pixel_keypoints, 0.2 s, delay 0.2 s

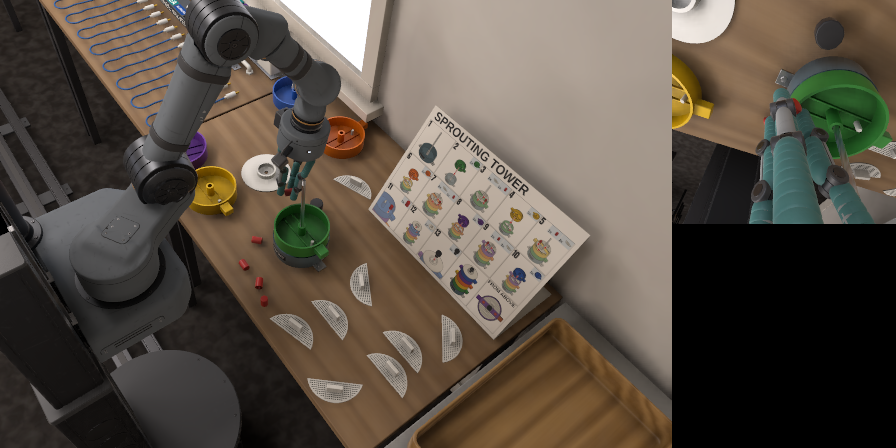R -104 -76 1274, -23 62 75, 94 -5 33, 20. Base. Camera 1092, 8 -60 -80

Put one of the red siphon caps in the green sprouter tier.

R492415457474463471488471461 B500500500
